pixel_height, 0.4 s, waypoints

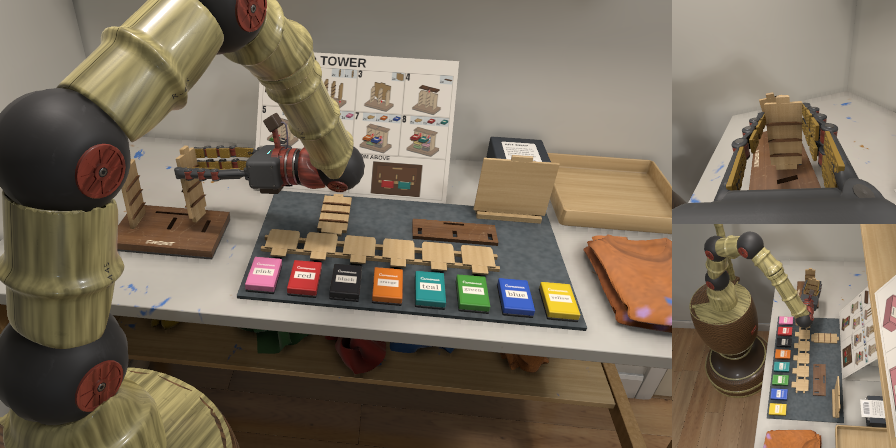R -246 517 903, -96 15 23, 25 12 96, 57. Base. Camera 662, 1 58 82, 100 -3 0

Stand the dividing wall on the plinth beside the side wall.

R170170138516485515490
